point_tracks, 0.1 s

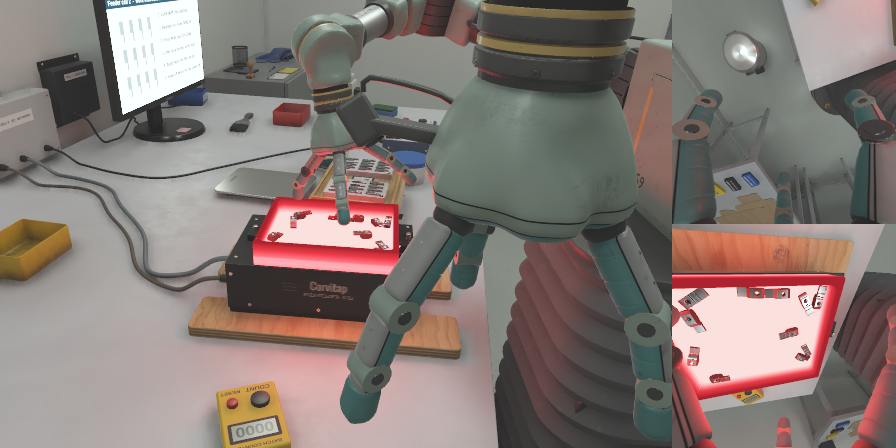R 25 -31 827, 18 94 30, 79 4 -61, 142, tips 0 -109 127, 95 55 129, -93 54 131. L 85 70 293, -2 89 45, 5 -45 89, 142, tips 0 82 147, 71 -41 147, -71 -41 147. Base. Camera 517, 2 -89 -45
0: (337.2, 128.0, 0.791)
1: (311.7, 202.5, 0.877)
2: (395.3, 204.6, 0.778)
3: (0.000, -0.109, 0.127)
4: (0.095, 0.055, 0.129)
5: (-0.093, 0.054, 0.131)
10: (528.1, 140.4, 0.240)
11: (463.5, 271.1, 0.366)
12: (528.2, 474.5, 0.221)
13: (0.000, 0.082, 0.147)
14: (0.071, -0.041, 0.147)
15: (-0.071, -0.041, 0.147)
base: (0.000, 0.000, 0.000)

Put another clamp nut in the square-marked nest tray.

0: (337.9, 140.9, 0.800)
1: (312.7, 213.4, 0.886)
2: (395.3, 216.8, 0.787)
4: (0.096, 0.055, 0.128)
5: (-0.095, 0.055, 0.129)
10: (528.0, 140.2, 0.240)
11: (463.5, 271.2, 0.366)
12: (528.2, 474.1, 0.221)
